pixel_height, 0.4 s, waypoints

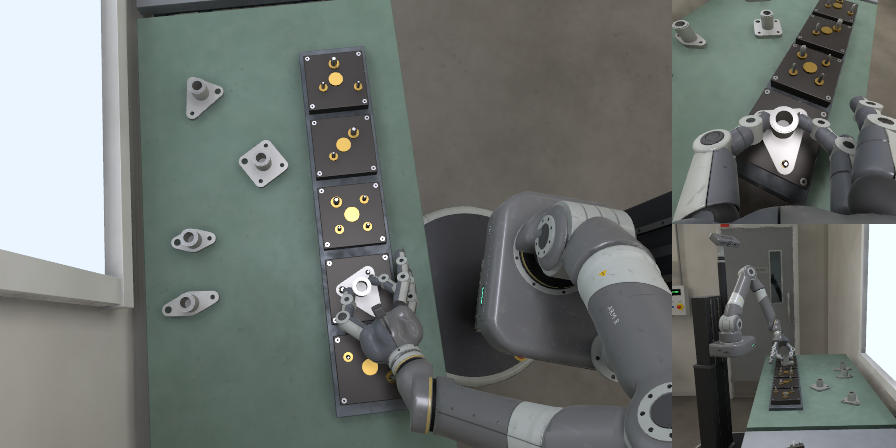R 60 1004 79, -35 63 70, 89 -2 46, 31, tips 0 -28 175, 30 95 177, 0 26 178, -30 96 176. Camera 1095, 1 98 21, 100 -1 0

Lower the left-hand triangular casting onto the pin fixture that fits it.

R362289089500500500496t500499500i500500500m500501500r500500500
